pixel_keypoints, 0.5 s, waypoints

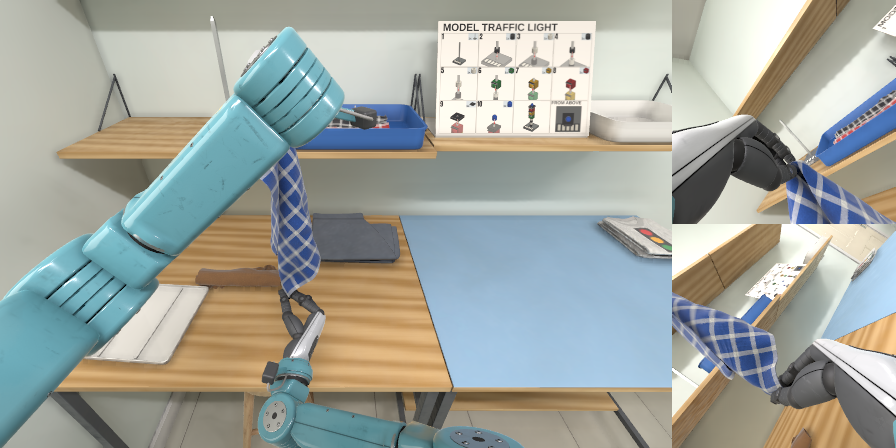R -98 141 613, -56 -62 54, 82 -33 47, 0, tips 14 40 126, 20 50 125, 3 49 125. L -96 -164 453, -24 24 94, 25 95 -18, 0, tips 15 -41 123, 21 -54 125, 4 -56 124. Base. Head 0 34. Camera 1433, 0 -83 -56

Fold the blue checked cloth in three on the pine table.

R487677498450607496458600497t503519493i500489496m501496497 L438252503436351503433333503t501494498i499505498m500500500 B500500500 E501500
